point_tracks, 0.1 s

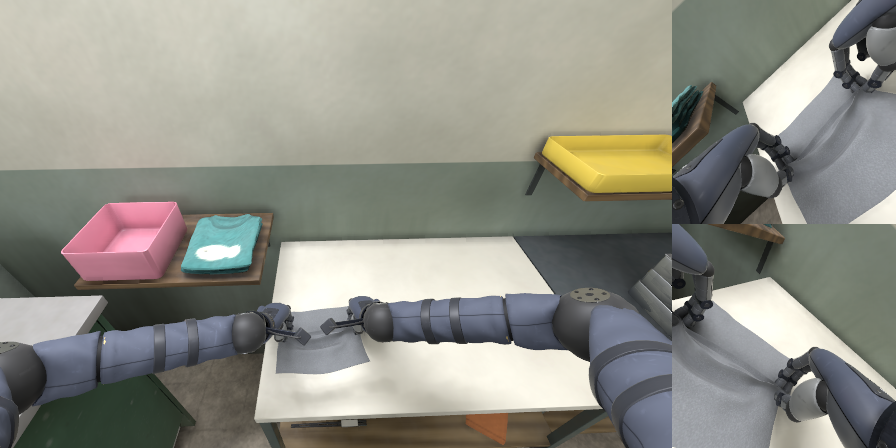R 51 269 767, -4 76 64, -15 -64 75, 1, tips 16 42 122, 23 58 124, 6 57 124, -10 43 56, -22 42 51. L -130 281 752, 4 76 65, -14 65 -75, 0, tips 16 -42 122, 23 -57 125, 6 -57 124, -10 -43 56, -22 -42 51. Base. Head 0 40. Camera 722, 0 -77 -64
0: (359.1, 299.3, 0.689)
1: (355.8, 331.0, 0.759)
2: (354.2, 323.6, 0.775)
3: (0.016, 0.042, 0.122)
4: (0.023, 0.058, 0.124)
5: (0.006, 0.057, 0.124)
6: (-0.010, 0.043, 0.056)
7: (-0.022, 0.042, 0.051)
10: (275.7, 306.9, 0.673)
11: (282.5, 338.0, 0.744)
12: (284.6, 330.5, 0.759)
13: (0.016, -0.042, 0.122)
14: (0.023, -0.057, 0.125)
15: (0.006, -0.057, 0.124)
16: (-0.010, -0.043, 0.056)
17: (-0.022, -0.042, 0.051)
base: (0.000, 0.000, 0.000)
head: (-0.001, 0.697)

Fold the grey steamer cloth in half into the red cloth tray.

0: (359.3, 297.2, 0.685)
1: (355.9, 329.1, 0.754)
2: (354.4, 322.1, 0.769)
3: (0.016, 0.048, 0.120)
4: (0.023, 0.055, 0.123)
5: (0.005, 0.054, 0.123)
6: (-0.010, 0.043, 0.055)
10: (275.3, 305.0, 0.669)
11: (282.2, 336.4, 0.740)
12: (284.3, 329.1, 0.755)
13: (0.017, -0.049, 0.119)
14: (0.022, -0.051, 0.123)
15: (0.006, -0.053, 0.123)
16: (-0.010, -0.042, 0.056)
17: (-0.021, -0.041, 0.051)
head: (0.001, 0.697)
